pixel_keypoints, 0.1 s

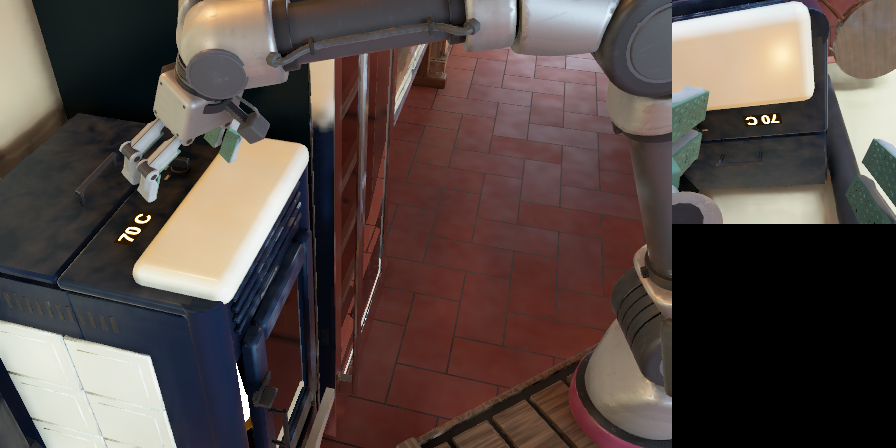R -191 -70 814, -34 58 74, -65 43 -63, 112. Camera 1680, 0 -77 -64

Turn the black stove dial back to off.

R355301553389400533284407559
